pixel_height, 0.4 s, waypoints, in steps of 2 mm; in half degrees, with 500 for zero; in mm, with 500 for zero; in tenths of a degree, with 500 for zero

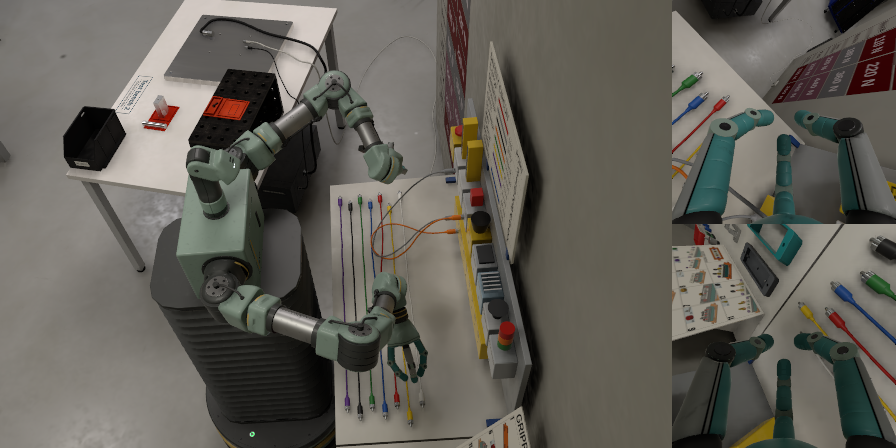R 25 1640 776, 19 68 -71, -11 74 67, 29, tips 0 -22 147, 20 11 147, -19 11 146. L 9 1556 1466, 10 67 73, 9 -74 67, 28, tips 0 22 146, 19 -11 147, -19 -11 147. Base. Camera 2553, -8 78 62, 99 11 0

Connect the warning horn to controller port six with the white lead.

R419388422498522506500t500500500i500501500m500500500 L398191423501481500501t500500500i500499500m499500500 B500500500
